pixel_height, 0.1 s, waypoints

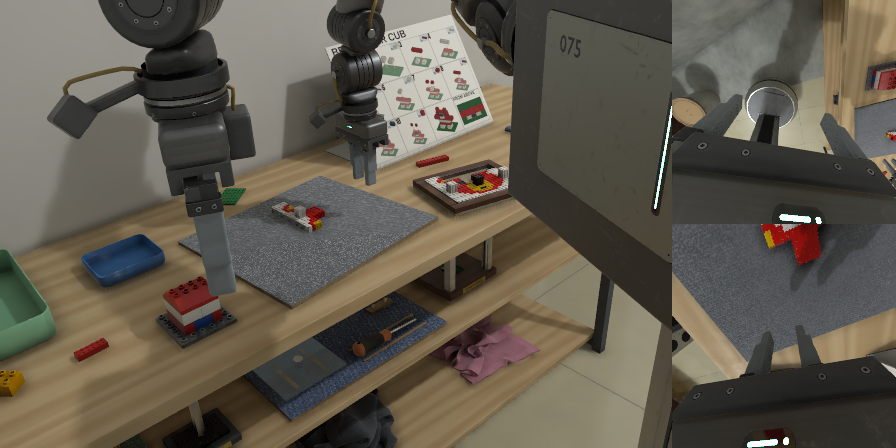R 13 507 1142, 1 100 0, -54 0 84, 32. L -126 263 474, 0 100 0, -24 0 97, 110. Base. Camera 594, -4 47 88, 100 8 0

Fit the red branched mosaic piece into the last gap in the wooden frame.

R316187077499496501500 L215242331500500500500 B500500500
